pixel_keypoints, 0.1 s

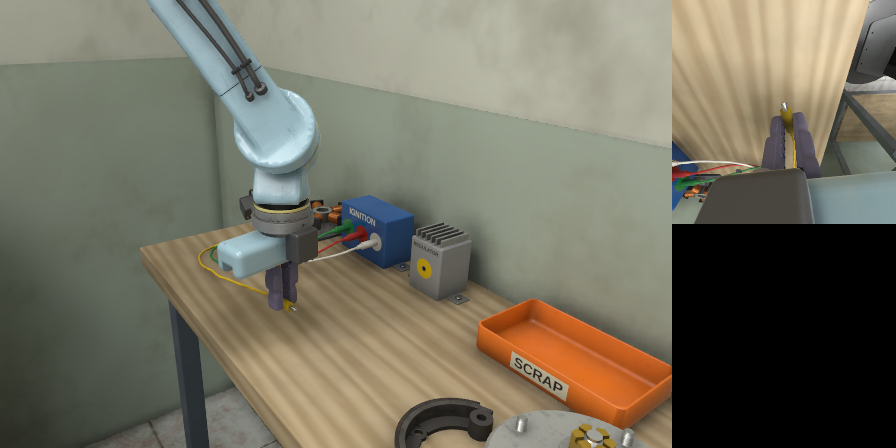R -61 85 645, 0 93 37, -71 26 -65, 10. Camera 1230, 1 -93 -38

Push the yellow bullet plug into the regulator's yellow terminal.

R476444522482578519475588524
